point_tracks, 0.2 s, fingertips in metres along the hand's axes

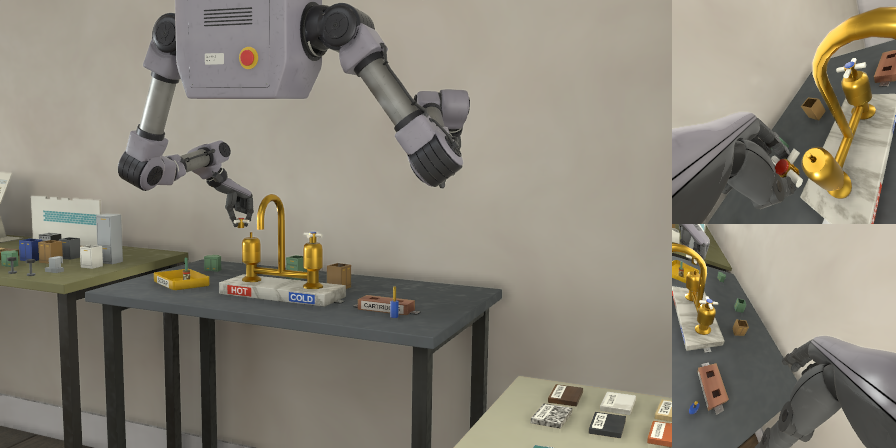R 260 -110 2196, 0 99 15, -11 -14 98, 96, tips 15 -12 123, 26 105 124, 5 106 125, -16 106 122, -40 102 103. L -281 -6 2524, 4 99 17, -85 12 -51, 5, tips 13 -32 124, 21 -59 125, 5 -45 63, -12 -43 56, -28 -40 51. Base. Camera 561, 0 -99 -14
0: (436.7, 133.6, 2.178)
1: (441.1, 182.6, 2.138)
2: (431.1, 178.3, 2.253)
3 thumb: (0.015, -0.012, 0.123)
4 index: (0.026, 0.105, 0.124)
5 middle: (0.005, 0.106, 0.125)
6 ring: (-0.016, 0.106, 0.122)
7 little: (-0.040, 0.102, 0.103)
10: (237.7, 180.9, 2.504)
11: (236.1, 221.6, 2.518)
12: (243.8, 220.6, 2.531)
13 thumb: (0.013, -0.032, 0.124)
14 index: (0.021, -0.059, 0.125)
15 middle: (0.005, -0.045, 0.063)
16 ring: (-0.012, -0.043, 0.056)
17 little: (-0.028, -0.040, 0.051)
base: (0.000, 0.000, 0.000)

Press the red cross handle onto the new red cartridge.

0: (436.8, 133.5, 2.178)
1: (441.2, 182.5, 2.138)
2: (431.2, 178.2, 2.253)
10: (242.4, 181.1, 2.496)
11: (241.7, 221.9, 2.511)
12: (247.8, 221.1, 2.521)
13 thumb: (0.021, -0.059, 0.113)
14 index: (0.020, -0.033, 0.112)
17 little: (-0.027, -0.039, 0.051)
